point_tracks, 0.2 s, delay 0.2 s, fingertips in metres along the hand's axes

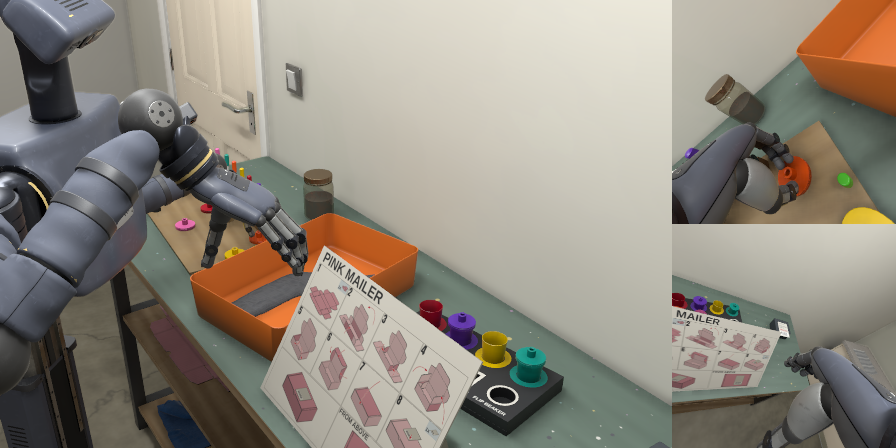R -108 46 954, 2 90 44, 100 -1 -2, 96, tips 15 -12 123, 21 106 124, 4 106 125, -13 107 122, -28 104 102. L -202 17 1918, 2 90 44, -85 24 -46, 22, tips 15 -28 124, 24 -66 125, 7 -65 125, -10 -40 66, -22 -39 60. Base. Camera 1783, -2 -90 -44
0: (245.2, 172.7, 0.901)
1: (207.4, 258.8, 0.955)
2: (296.6, 257.7, 0.953)
3 thumb: (0.015, -0.012, 0.123)
4 index: (0.021, 0.106, 0.124)
5 middle: (0.004, 0.106, 0.125)
6 ring: (-0.013, 0.107, 0.122)
7 little: (-0.028, 0.104, 0.102)
10: (254.4, 187.3, 1.865)
11: (250.2, 231.5, 1.908)
12: (264.8, 227.5, 1.927)
13 thumb: (0.015, -0.028, 0.124)
14 index: (0.024, -0.066, 0.125)
15 middle: (0.007, -0.065, 0.125)
16 ring: (-0.010, -0.040, 0.066)
17 little: (-0.022, -0.039, 0.060)
base: (0.000, 0.000, 0.000)

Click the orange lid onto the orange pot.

0: (245.3, 172.7, 0.901)
1: (207.6, 258.9, 0.955)
2: (296.7, 257.8, 0.953)
10: (254.5, 188.8, 1.866)
11: (252.3, 232.4, 1.913)
12: (263.0, 229.4, 1.927)
13 thumb: (0.015, -0.032, 0.124)
14 index: (0.024, -0.058, 0.125)
15 middle: (0.007, -0.057, 0.125)
17 little: (-0.021, -0.039, 0.060)
